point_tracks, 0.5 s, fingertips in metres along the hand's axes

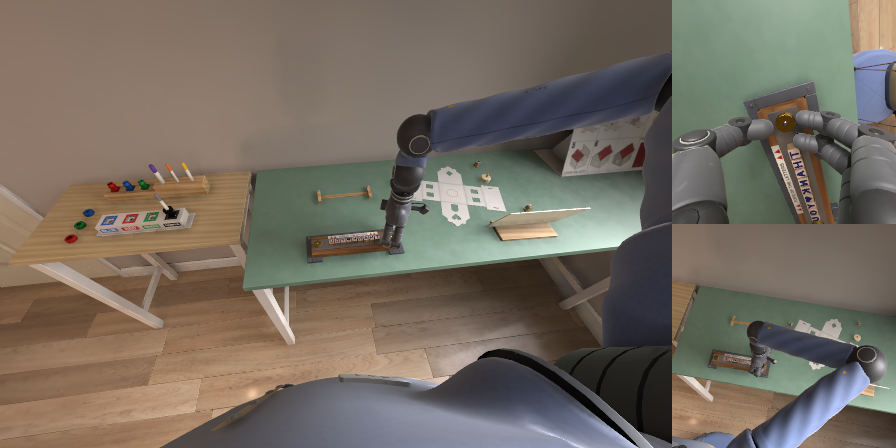R 180 38 814, 0 63 78, -23 76 -61, 24, tips 0 -24 158, 15 23 160, -15 22 160. Base. Camera 1498, 0 -62 -78
0: (396.1, 210.2, 0.720)
1: (389.8, 229.1, 0.827)
2: (388.6, 239.6, 0.800)
3 thumb: (0.000, -0.024, 0.158)
4 index: (0.015, 0.023, 0.160)
5 middle: (-0.015, 0.022, 0.160)
base: (0.000, 0.000, 0.000)

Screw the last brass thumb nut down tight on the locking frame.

0: (400.2, 195.3, 0.672)
1: (393.2, 215.7, 0.784)
2: (391.5, 230.2, 0.748)
3 thumb: (0.000, -0.032, 0.159)
4 index: (0.015, 0.031, 0.160)
5 middle: (-0.015, 0.030, 0.160)
